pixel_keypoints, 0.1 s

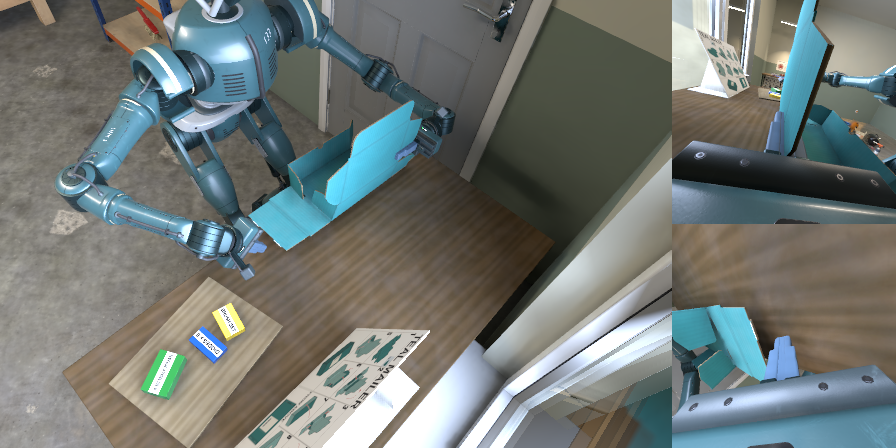R -184 56 1109, 37 14 92, -59 79 12, 0. L 159 -183 1190, -69 51 -51, -71 -60 36, 3. Base. Camera 986, 5 -56 -82

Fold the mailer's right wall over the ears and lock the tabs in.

R402519511432523510427533510 L587367506559393504562398507 B500500500
